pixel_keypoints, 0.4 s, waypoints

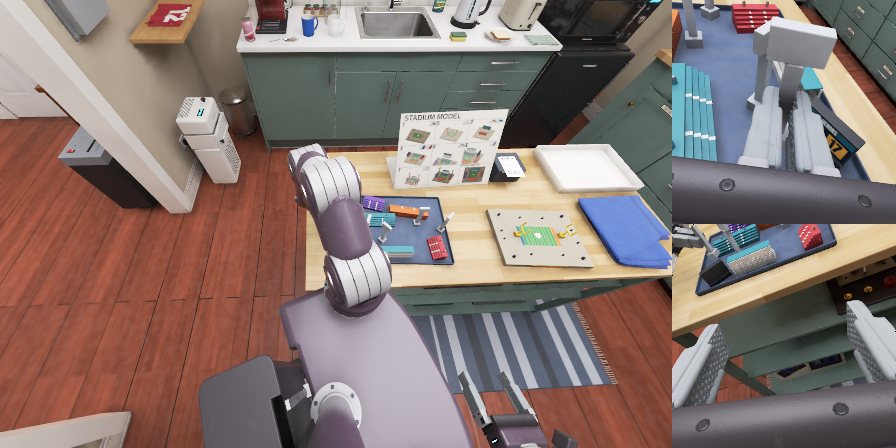R 339 352 565, -8 -59 80, 98 11 18, 94. L 95 8 873, 88 45 12, -34 80 -49, 11. Base. Head 67 60. Camera 851, 2 -51 -86

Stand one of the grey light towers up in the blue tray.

R683833500 L496482512525508517526502511 B500500500 E499500
